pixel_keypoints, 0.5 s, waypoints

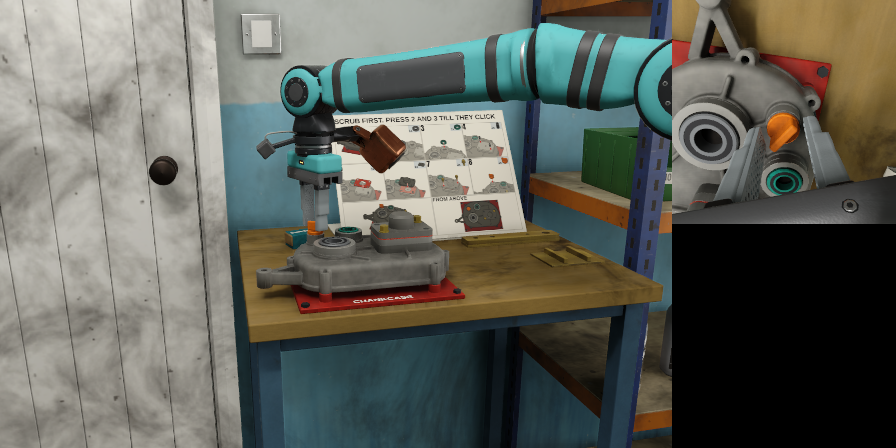R -37 -5 1026, 1 97 25, -54 -20 82, 34. Camera 360, -2 -97 -25

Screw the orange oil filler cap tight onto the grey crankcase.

R477393499492492530464497471
